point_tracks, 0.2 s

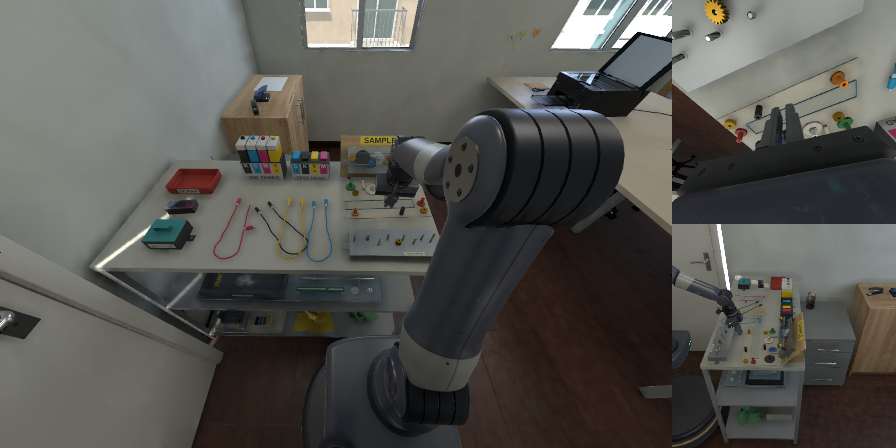R 170 -67 714, 1 44 90, -99 -8 6, 8. Base. Head 0 50. Camera 594, 0 -64 -77
0: (397.1, 178.9, 0.606)
1: (392.6, 202.4, 0.713)
2: (383.8, 201.7, 0.714)
base: (0.000, 0.000, 0.000)
head: (-0.001, 0.871)

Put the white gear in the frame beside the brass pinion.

0: (391.2, 171.4, 0.635)
1: (389.5, 191.2, 0.748)
2: (376.5, 190.6, 0.749)
